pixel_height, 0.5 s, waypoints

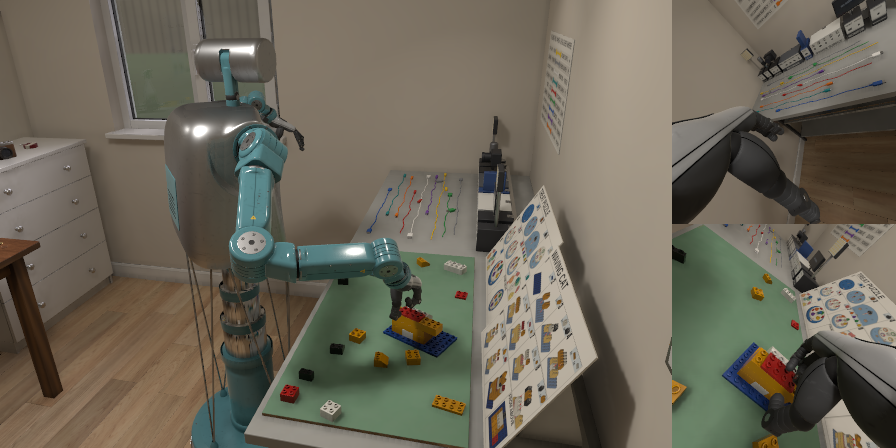R 146 689 1066, 0 100 -1, 67 1 75, 23, tips 17 20 106, 16 74 108, 6 43 74. L -206 504 1975, 0 100 0, -91 0 -42, 96, tips 15 12 123, 21 -106 124, 4 -106 125. Base. Camera 781, -1 39 92, 100 3 0

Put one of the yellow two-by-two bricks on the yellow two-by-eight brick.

R405308106t500500500i500500501m500500501 L287149276 B500500500
